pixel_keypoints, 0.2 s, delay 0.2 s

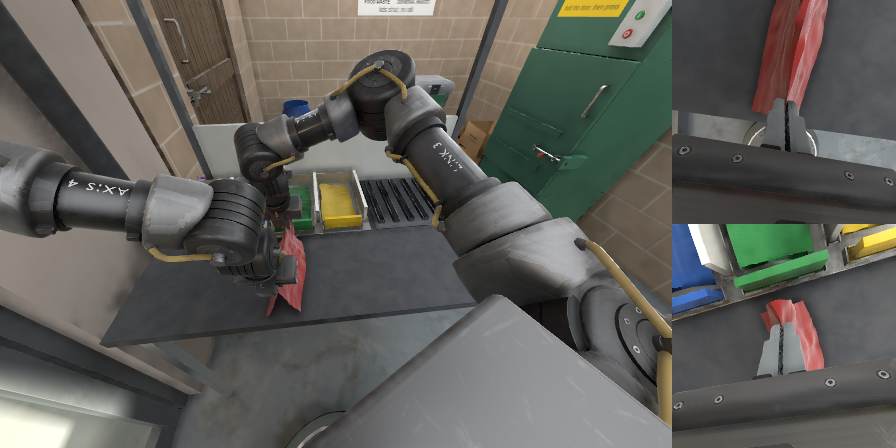R -148 3 662, -2 46 89, 100 -4 5, 2. L -135 135 522, -2 45 89, 100 -4 5, 2. Base. Head -32 43. Camera 564, 0 -73 -68

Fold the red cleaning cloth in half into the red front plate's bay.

R438446448445484457449484456 L423543427441569442435569443 B500500500 E501500
